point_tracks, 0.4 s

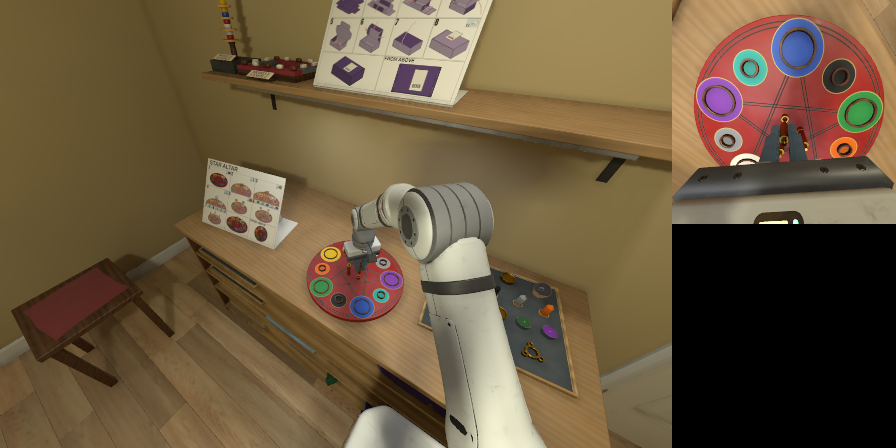R 84 152 836, 0 75 66, -96 19 -22, 11. Base. Camera 743, 0 -76 -65
0: (361.5, 242.2, 0.757)
1: (363.1, 265.2, 0.839)
2: (354.8, 267.2, 0.832)
base: (0.000, 0.000, 0.000)

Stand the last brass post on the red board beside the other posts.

0: (360.9, 244.3, 0.763)
1: (361.0, 267.3, 0.844)
2: (355.7, 268.6, 0.839)
